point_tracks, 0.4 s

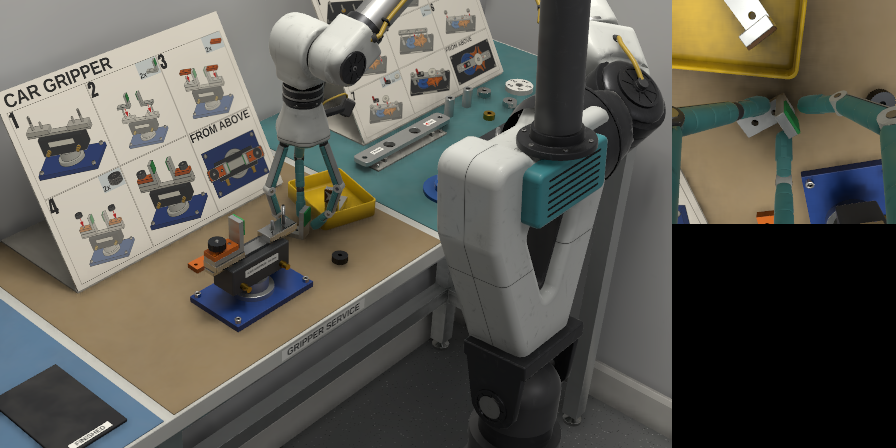R -52 -8 1728, -2 84 55, 11 55 -83, 28, tips 0 -20 200, 18 10 200, -17 10 199. Camera 976, 2 -84 -55
0: (301.7, 149.8, 1.662)
1: (300.0, 209.4, 1.748)
2: (302.7, 226.2, 1.708)
3: (0.000, -0.020, 0.200)
4: (0.018, 0.010, 0.200)
5: (-0.017, 0.010, 0.199)

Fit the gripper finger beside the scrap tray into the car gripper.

0: (302.0, 153.2, 1.666)
1: (300.2, 212.7, 1.751)
2: (302.9, 229.1, 1.712)
3: (0.000, -0.019, 0.200)
4: (0.016, 0.010, 0.200)
